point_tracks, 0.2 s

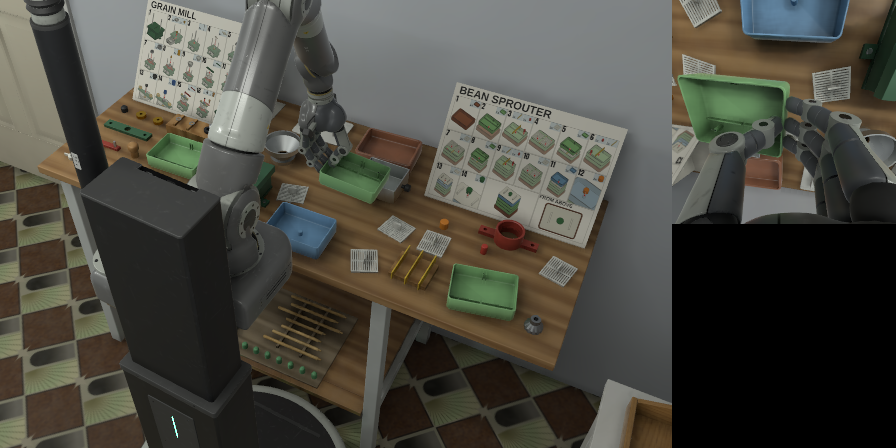R -20 -164 1811, 9 74 66, -90 -22 37, 0, tips 0 -12 176, 30 9 178, 0 9 178, -30 9 178. Base. Camera 1282, 2 -71 -70
0: (322.4, 117.3, 1.731)
1: (330.7, 158.3, 1.808)
2: (323.5, 156.8, 1.815)
3: (0.000, -0.012, 0.176)
4: (0.030, 0.009, 0.178)
5: (0.000, 0.009, 0.178)
6: (-0.030, 0.009, 0.178)
base: (0.000, 0.000, 0.000)

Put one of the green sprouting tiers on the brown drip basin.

0: (334.4, 103.0, 1.761)
1: (342.5, 143.8, 1.838)
2: (335.4, 142.5, 1.845)
3: (0.000, 0.011, 0.163)
4: (0.030, -0.002, 0.172)
5: (0.000, -0.002, 0.173)
6: (-0.030, -0.003, 0.173)
